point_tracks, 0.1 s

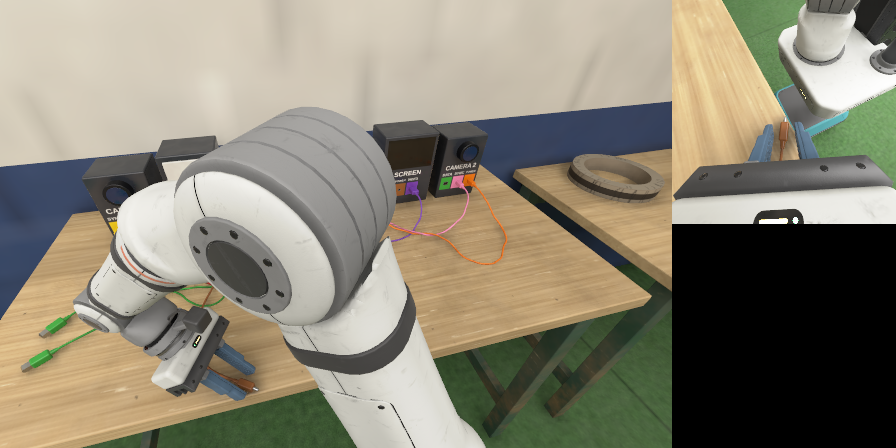R -151 249 508, 62 68 40, -16 61 -78, 30. Base. Head -12 38. Camera 530, 0 -79 -61
0: (179.2, 339.4, 0.461)
1: (246.4, 364.7, 0.527)
2: (234.0, 395.5, 0.489)
base: (0.000, 0.000, 0.000)
head: (-0.202, 0.659)

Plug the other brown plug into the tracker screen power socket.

0: (181.2, 342.3, 0.465)
1: (247.5, 366.9, 0.532)
2: (235.3, 397.7, 0.493)
head: (-0.201, 0.659)
